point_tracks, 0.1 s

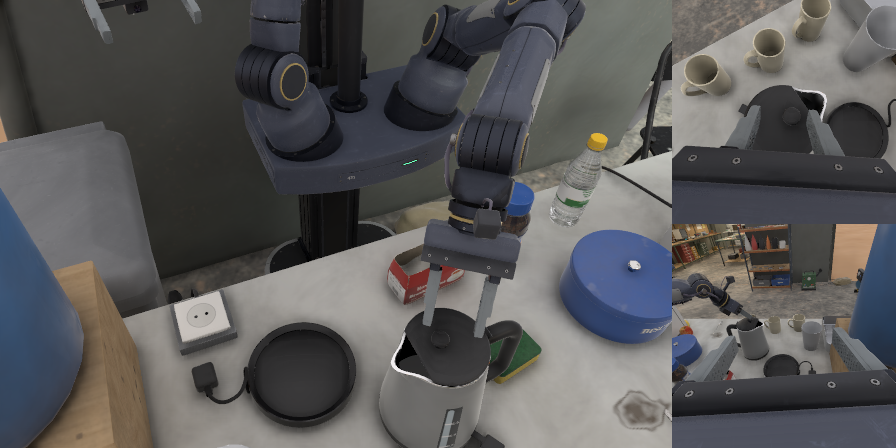R -248 -271 721, 47 79 -40, -87 35 -35, 110. L 150 123 684, -15 97 20, -96 -19 19, 54. Camera 839, 1 -68 -73
0: (122.3, -32.7, 0.769)
1: (197.0, 10.7, 0.744)
2: (101.0, 31.7, 0.699)
10: (472.5, 228.5, 0.659)
11: (424.3, 313.0, 0.691)
12: (482.3, 326.1, 0.677)

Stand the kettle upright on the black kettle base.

0: (122.2, -32.9, 0.770)
1: (196.8, 10.4, 0.745)
2: (100.8, 31.2, 0.699)
10: (477.8, 213.6, 0.676)
11: (438.7, 301.8, 0.701)
12: (496.3, 307.6, 0.693)
